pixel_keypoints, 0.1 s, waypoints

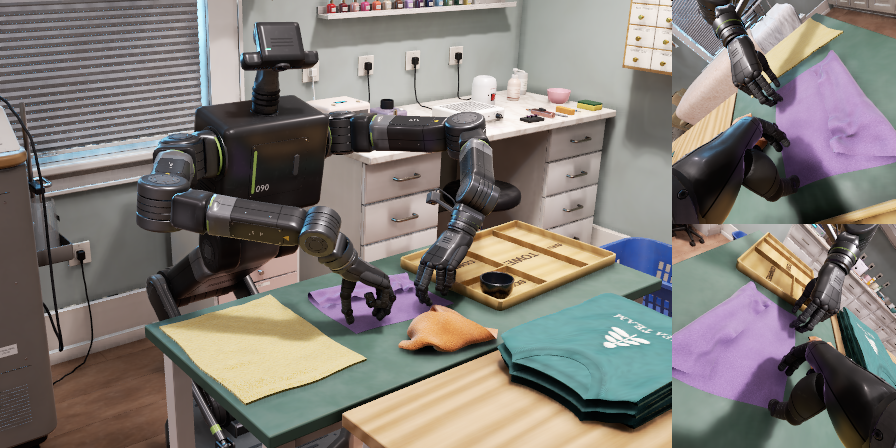R 56 177 1606, -2 94 35, 90 -13 41, 44, tips 15 17 124, 24 76 125, 6 76 125, -10 41 66, -22 39 59. L 205 145 1698, -1 94 35, 71 -24 67, 45, tips 15 -17 124, 24 -76 126, 6 -77 125, -10 -40 66, -21 -39 60. Base. Camera 738, 1 -94 -34

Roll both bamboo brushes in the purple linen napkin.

R529558503515647503541638502t500501500i500500500m500500500l500500500 L600531502608604503587620501t500501500i500499499m500499499r500500500l500500500 B499500500
